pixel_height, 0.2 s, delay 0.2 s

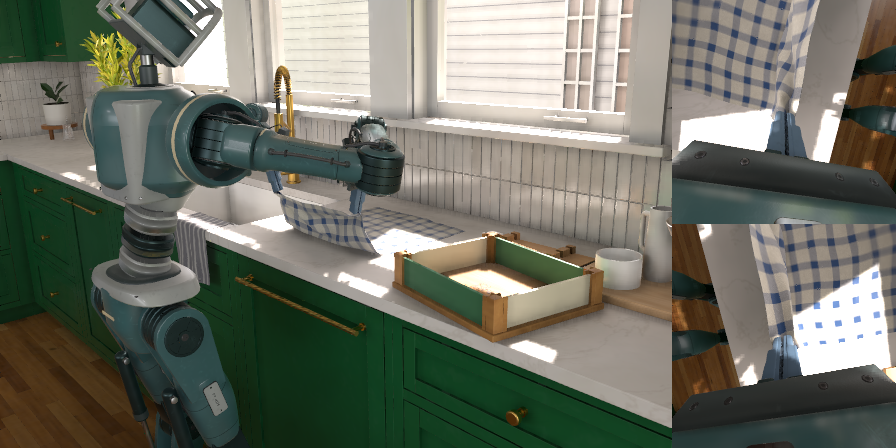R 33 416 1602, -17 94 30, 77 -6 64, 2. L -178 415 1858, 26 94 -22, -77 6 -64, 2. Base. Camera 545, -1 27 96, 100 4 0

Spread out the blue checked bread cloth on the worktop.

R335235073470500535499 L258210073471500537498
